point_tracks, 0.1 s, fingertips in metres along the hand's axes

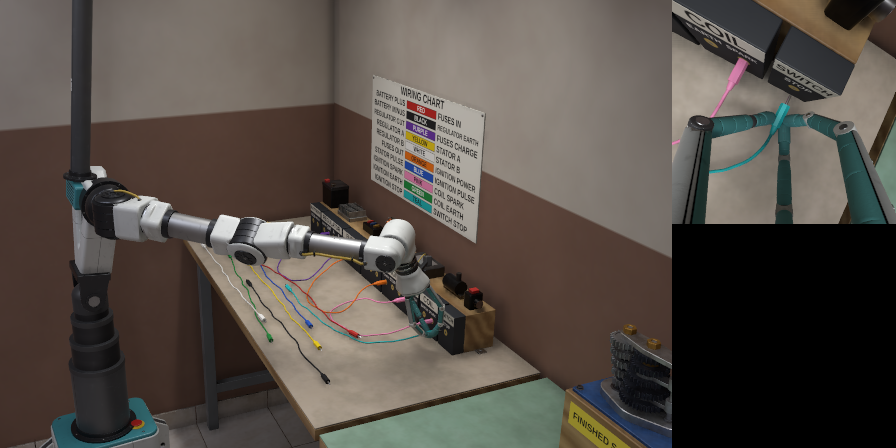R 240 278 1964, 33 83 44, 37 32 -87, 5, tips 0 -18 198, 5 1 200, -2 2 198. Base. Camera 997, 0 -94 -34
0: (416.0, 294.8, 1.910)
1: (427.1, 330.0, 1.974)
2: (431.7, 334.3, 1.953)
3 thumb: (0.000, -0.018, 0.198)
4 index: (0.005, 0.001, 0.200)
5 middle: (-0.002, 0.002, 0.198)
base: (0.000, 0.000, 0.000)

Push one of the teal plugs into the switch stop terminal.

0: (412.3, 293.1, 1.904)
1: (419.3, 328.4, 1.974)
2: (426.9, 335.7, 1.938)
3 thumb: (0.000, -0.001, 0.192)
4 index: (-0.022, -0.013, 0.185)
5 middle: (0.021, -0.012, 0.186)
